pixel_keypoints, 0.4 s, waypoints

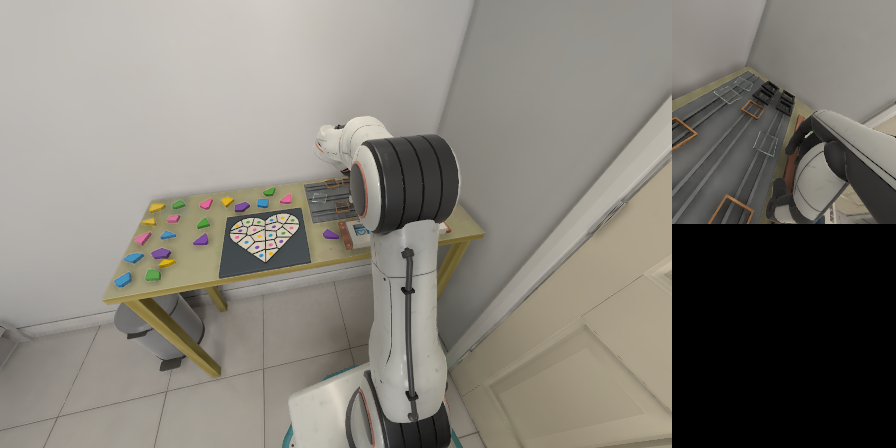R 120 -66 870, 1 68 73, 98 -14 11, 28, tips 23 32 155, 23 101 157, 9 62 105, -14 57 94, -30 55 84. Base. Camera 603, 0 -72 -69

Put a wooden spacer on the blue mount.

R508427525498468525515465526t500501500i500500500m500500500r500501499l500501500 B500500500
